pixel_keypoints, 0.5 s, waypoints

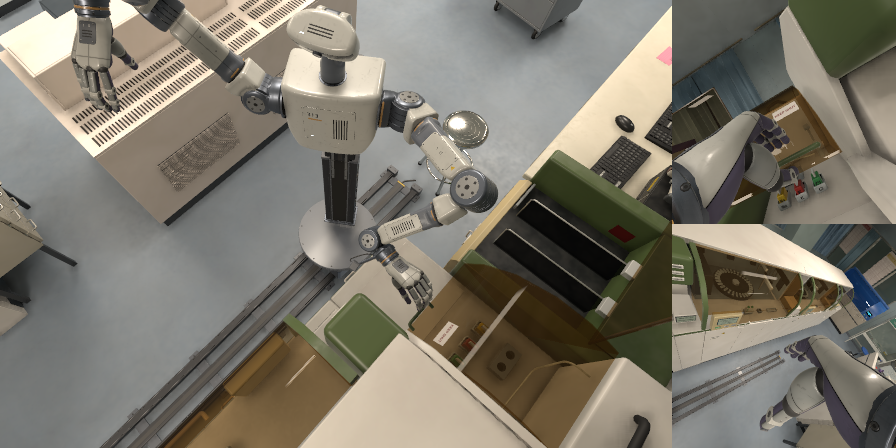R -456 -297 852, 1 41 91, -17 90 -40, 96, tips 15 -12 123, 21 106 124, 4 106 125, -13 107 122, -28 104 102. L 227 230 1158, 40 85 36, -49 -14 86, 38, tips 15 -21 124, 21 -73 125, 4 -73 125, -12 -74 122, -28 -76 109. Base. Camera 2374, -1 -41 -91

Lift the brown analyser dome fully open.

R256223500 L567582508576627501585633515t500491500i500512500m500512500r500512500l500513500 B500500500
